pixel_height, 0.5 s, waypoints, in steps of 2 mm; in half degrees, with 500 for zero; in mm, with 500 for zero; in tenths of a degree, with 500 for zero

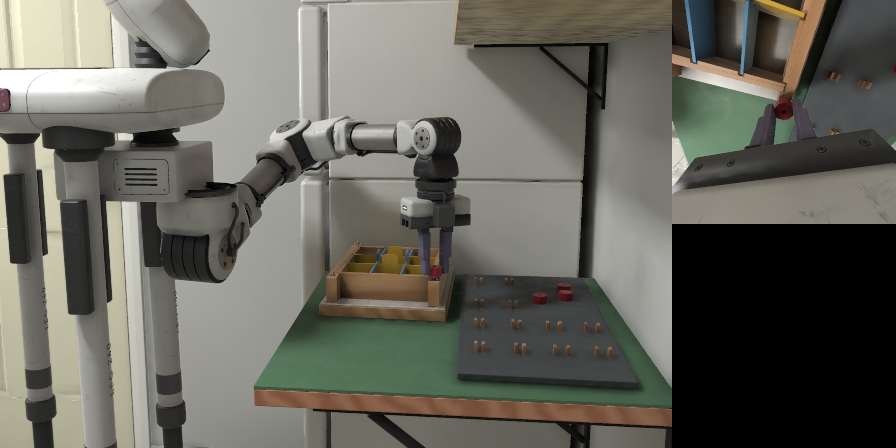R 168 328 1366, 0 100 0, 95 0 30, 24. Base. Camera 1303, 0 18 98, 100 1 0

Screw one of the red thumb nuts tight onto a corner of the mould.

R434268485500524500494 B500500500
